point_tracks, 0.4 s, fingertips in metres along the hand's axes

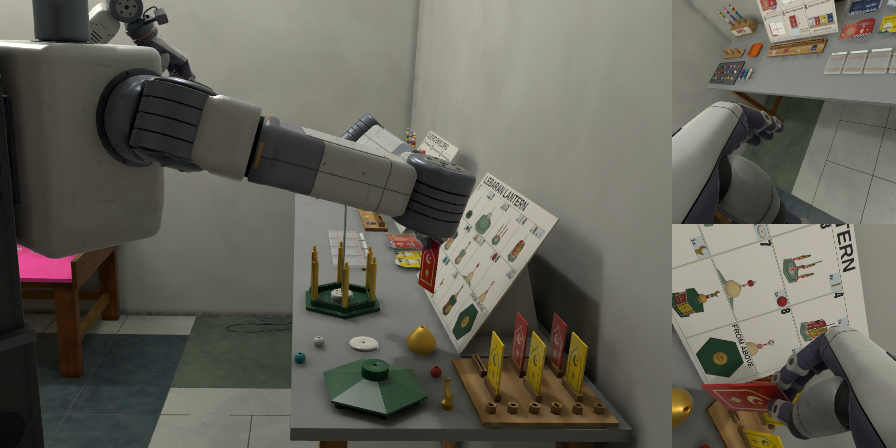R 173 33 1163, 15 97 -21, 93 -6 37, 0, tips 15 39 124, 24 52 126, 6 52 125, -10 42 56, -22 42 51. L -377 -296 1471, -4 96 27, -63 18 -75, 96, tips 15 12 123, 21 -106 124, 4 -106 125, -13 -107 122, -28 -104 102. Base. Camera 528, 4 -96 -27
0: (418.7, 178.3, 1.188)
1: (425.6, 241.5, 1.159)
2: (435.2, 240.7, 1.167)
3 thumb: (0.015, 0.039, 0.124)
4 index: (0.024, 0.052, 0.126)
5 middle: (0.006, 0.052, 0.125)
6 ring: (-0.010, 0.042, 0.056)
7 little: (-0.022, 0.042, 0.051)
10: (169.6, 40.0, 1.439)
11: (149.6, 95.0, 1.427)
12: (191.3, 93.5, 1.515)
13 thumb: (0.015, 0.012, 0.123)
14 index: (0.021, -0.106, 0.124)
15 middle: (0.004, -0.106, 0.125)
16 ring: (-0.013, -0.107, 0.122)
17 little: (-0.028, -0.104, 0.102)
base: (0.000, 0.000, 0.000)

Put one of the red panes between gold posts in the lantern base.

0: (393.3, 164.7, 1.271)
1: (405.5, 223.0, 1.245)
2: (413.2, 221.8, 1.256)
3 thumb: (0.017, 0.057, 0.117)
4 index: (0.021, 0.042, 0.122)
5 middle: (0.005, 0.046, 0.121)
6 ring: (-0.010, 0.042, 0.057)
7 little: (-0.021, 0.041, 0.052)
10: (169.6, 40.2, 1.439)
11: (149.6, 95.2, 1.428)
12: (191.3, 93.7, 1.515)
